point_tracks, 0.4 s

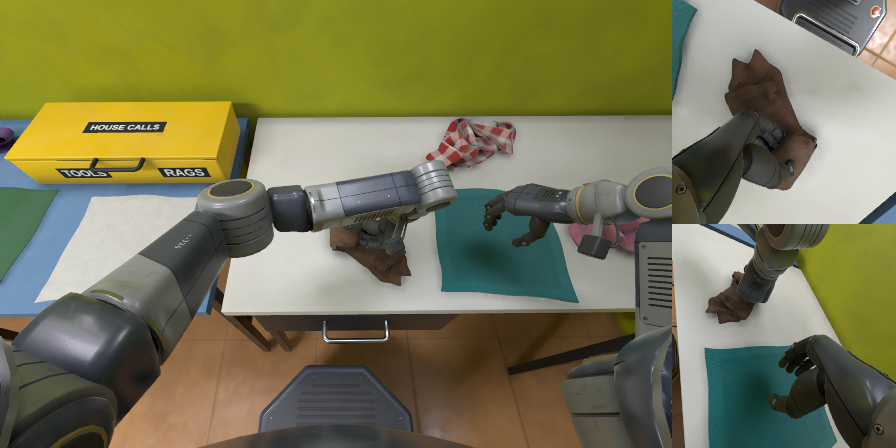R 330 17 597, 0 53 85, -71 -59 38, 40, tips 15 19 125, 21 75 125, 4 74 125, -13 75 122, -28 77 109. L 35 15 681, -78 -5 62, -45 -64 -62, 18, tips 15 -33 123, 21 -66 124, 4 -65 124, -12 -64 121, -28 -65 109. Base. Head 0 58. Camera 1405, 0 -53 -85
0: (538.0, 194.1, 0.496)
1: (517.9, 241.1, 0.586)
2: (489.7, 222.5, 0.609)
3: (0.015, 0.019, 0.125)
4: (0.021, 0.075, 0.125)
5: (0.004, 0.074, 0.125)
6: (-0.013, 0.075, 0.122)
7: (-0.028, 0.077, 0.109)
10: (399.9, 233.4, 0.607)
11: (347.2, 224.2, 0.670)
12: (354.2, 234.7, 0.693)
13: (0.015, -0.033, 0.123)
14: (0.021, -0.066, 0.124)
15: (0.004, -0.065, 0.124)
16: (-0.012, -0.064, 0.121)
17: (-0.028, -0.065, 0.109)
base: (0.000, 0.000, 0.000)
head: (-0.001, 1.012)

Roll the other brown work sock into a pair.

0: (538.3, 194.2, 0.495)
1: (518.3, 241.2, 0.586)
2: (490.0, 222.6, 0.608)
5: (0.004, 0.075, 0.125)
10: (412.6, 230.6, 0.579)
11: (357.3, 223.3, 0.647)
12: (365.8, 234.9, 0.670)
13: (0.015, -0.031, 0.124)
14: (0.021, -0.067, 0.125)
15: (0.004, -0.066, 0.124)
16: (-0.012, -0.063, 0.121)
17: (-0.028, -0.064, 0.109)
head: (0.001, 1.012)
